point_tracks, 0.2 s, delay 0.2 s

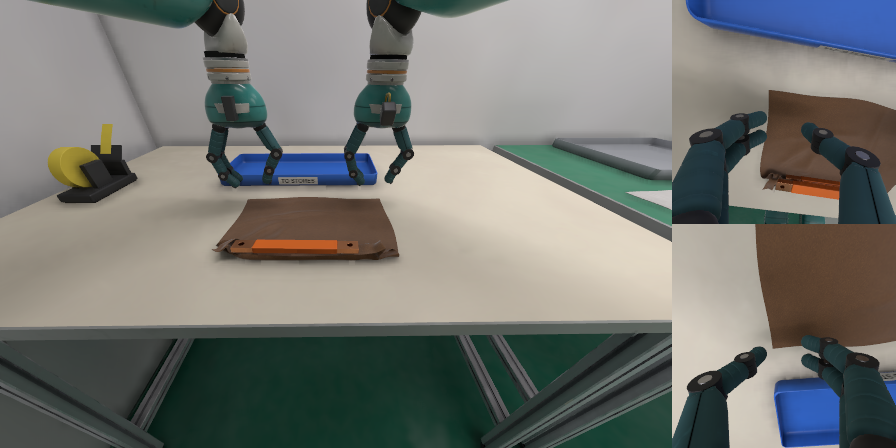R 73 -93 424, -1 82 57, -100 -2 1, 38, tips 0 -28 145, 12 27 147, -12 27 146. L -157 -88 415, -1 83 56, 99 -6 11, 38, tips 0 28 146, 12 -27 147, -12 -27 146. Base. Head 0 34. Camera 225, 0 -83 -56
0: (382.0, 102.5, 0.355)
1: (389.1, 174.3, 0.423)
2: (358.5, 173.8, 0.424)
3: (0.000, -0.028, 0.145)
4: (0.012, 0.027, 0.147)
5: (-0.012, 0.027, 0.146)
10: (234.4, 102.1, 0.347)
11: (266.0, 174.8, 0.418)
12: (233.8, 175.9, 0.412)
13: (0.000, 0.028, 0.146)
14: (0.012, -0.027, 0.147)
15: (-0.012, -0.027, 0.146)
base: (0.000, 0.000, 0.000)
head: (0.001, 0.600)

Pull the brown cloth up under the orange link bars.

0: (381.9, 104.5, 0.356)
1: (388.9, 175.7, 0.425)
2: (358.4, 175.2, 0.426)
10: (233.1, 104.4, 0.361)
11: (263.5, 175.1, 0.429)
12: (233.3, 174.7, 0.429)
